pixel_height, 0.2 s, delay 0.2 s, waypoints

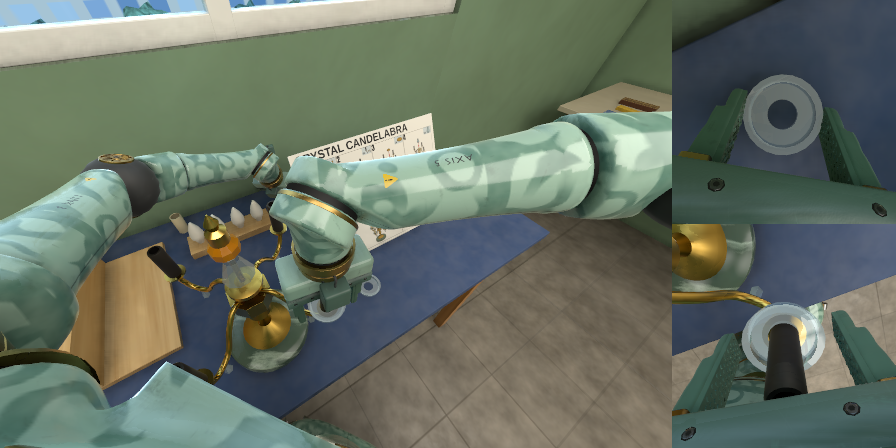R -14 364 164, 0 100 0, 93 0 37, 73. L -169 535 617, 8 88 47, 99 -1 -15, 57. Base. Head 21 48. Camera 562, 0 74 67, 100 0 0

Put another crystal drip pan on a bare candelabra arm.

R325288244501501500500 L271177104499449500490 B500500500
